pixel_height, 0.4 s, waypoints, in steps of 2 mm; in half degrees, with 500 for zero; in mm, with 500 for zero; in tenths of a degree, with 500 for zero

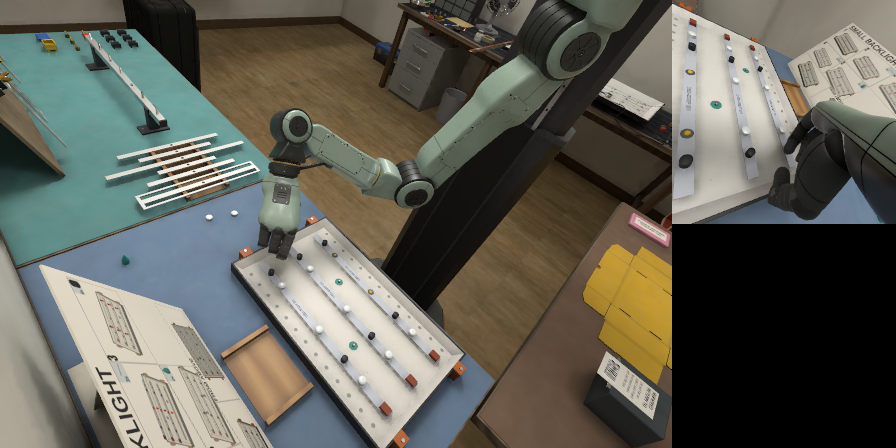R 21 617 507, 0 100 -3, 2 -3 -100, 11, tips 22 35 128, 23 78 131, 8 52 90, -13 48 79. Base. Camera 1469, 17 70 69, 97 -23 0

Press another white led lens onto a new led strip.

R227214426500506501501t500499500i500500500m500500499r500500499 B500500500
